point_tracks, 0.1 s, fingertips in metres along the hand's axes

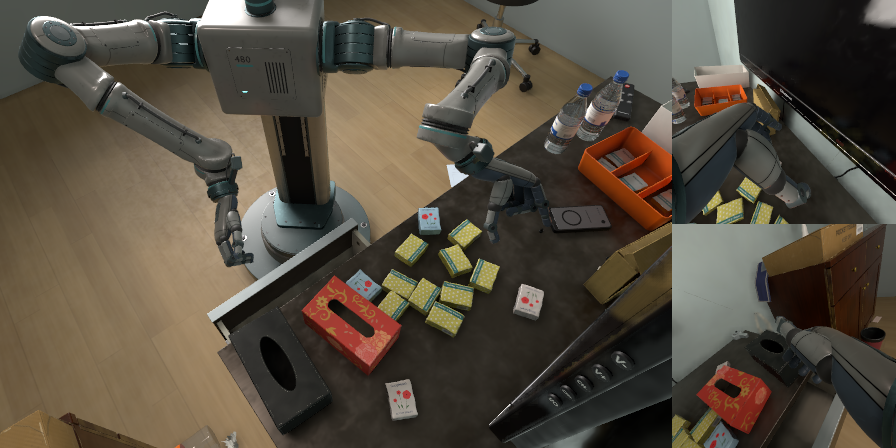R -160 57 932, 76 61 22, -49 77 -42, 0, tips 64 96 79, 22 71 106, 5 73 112, -12 68 107, -30 61 93. L 315 7 753, 19 96 20, -95 23 -21, 57, tips 15 4 122, 16 -99 120, 6 -36 87, -9 -31 78, -19 -32 70. Camera 1555, -3 -56 -83
0: (211.7, 215.2, 0.905)
1: (261.5, 246.2, 0.936)
2: (256.2, 253.7, 0.928)
3 thumb: (0.064, 0.096, 0.079)
4 index: (0.022, 0.071, 0.106)
5 middle: (0.005, 0.073, 0.112)
6 ring: (-0.012, 0.068, 0.107)
7 little: (-0.030, 0.061, 0.093)
10: (512.2, 157.0, 0.730)
11: (500.4, 232.4, 0.745)
12: (539.7, 221.7, 0.761)
13 thumb: (0.015, 0.004, 0.122)
14 index: (0.016, -0.099, 0.120)
15 middle: (0.006, -0.036, 0.087)
16 ring: (-0.009, -0.031, 0.078)
17 little: (-0.019, -0.032, 0.070)

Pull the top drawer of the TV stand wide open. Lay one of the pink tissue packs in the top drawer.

0: (221.9, 219.8, 0.919)
1: (269.7, 251.3, 0.953)
2: (264.9, 258.3, 0.941)
3 thumb: (0.065, 0.096, 0.079)
4 index: (0.023, 0.071, 0.105)
10: (511.0, 179.8, 0.764)
11: (506.4, 251.3, 0.783)
12: (539.9, 235.6, 0.805)
13 thumb: (0.015, 0.005, 0.122)
14 index: (0.016, -0.099, 0.119)
15 middle: (0.006, -0.037, 0.087)
17 little: (-0.018, -0.032, 0.071)
